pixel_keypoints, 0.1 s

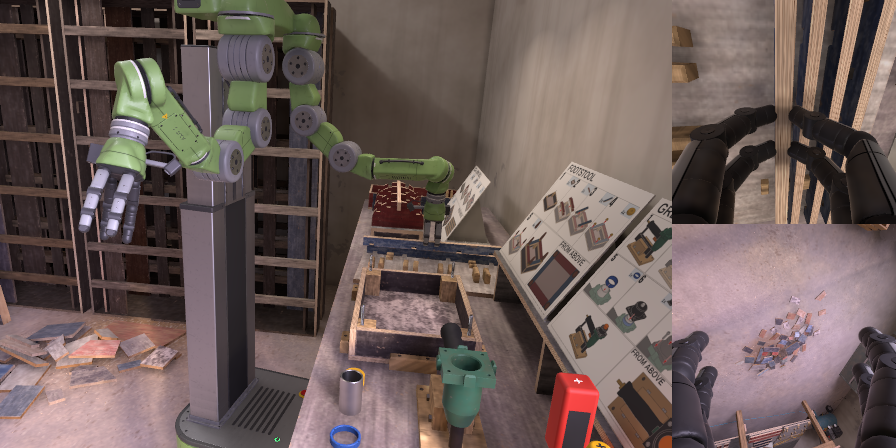R -366 10 764, -14 98 -15, 27 -11 -96, 126, tips 18 -74 147, 18 74 147, -18 74 147, -18 -74 147. L 323 58 1610, -1 90 43, 17 -43 89, 7, tips 19 10 145, 18 -13 146, -18 -13 146, -18 10 145. Base. Camera 571, 4 -96 -27

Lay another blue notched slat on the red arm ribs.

R289402500t500500500i500500500m500500500r500500500 L593455494588502491588506496t500468479i500546466m500546465r500457467 B500500500
